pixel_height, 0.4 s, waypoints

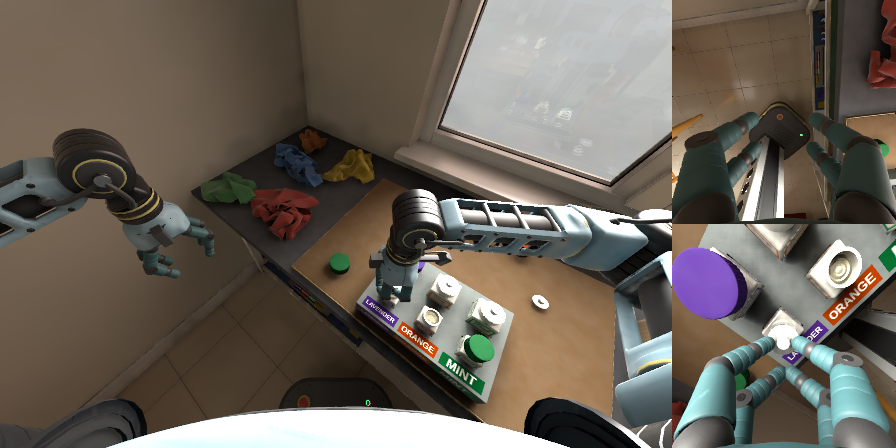R 115 467 206, 0 100 0, 2 0 -100, 16, tips 19 -17 131, 19 16 131, -19 8 130, -19 -4 131. L -296 390 234, 0 100 1, 73 -1 68, 51, tips 19 34 131, 19 -34 131, -19 -34 131, -19 34 131. Base. Head 0 51. Camera 583, 0 78 63, 100 0 0

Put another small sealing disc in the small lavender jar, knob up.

R386284115500500500485t500507498i500488496m500491496r500509496 L187255193500500500501t500500500i500500500m500500500r500500500 B500500500
